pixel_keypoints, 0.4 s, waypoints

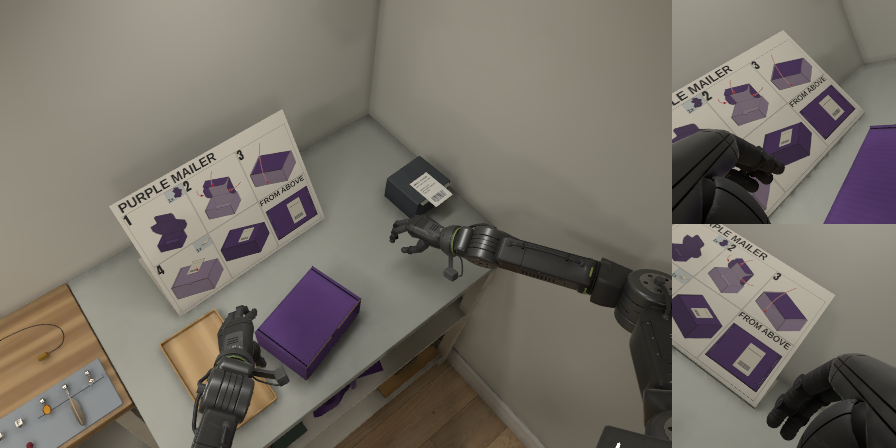R 143 44 1169, -48 36 80, -65 -76 -4, 20, tips 13 23 104, 20 56 105, 6 56 105, -8 33 56, -18 32 50. L -149 212 985, 16 26 95, 26 92 -30, 81, tips 13 11 103, 18 -88 105, 3 -89 105, -11 -90 102, -24 -88 85. Base. Camera 1101, 2 -56 -83

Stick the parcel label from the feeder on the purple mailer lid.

R659453544626466553618440544t500499500i500500500m500500500r500500500l500500500 L398659499425706498415631498t500500500i500499500m501500500r500500500l500501500 B500500500
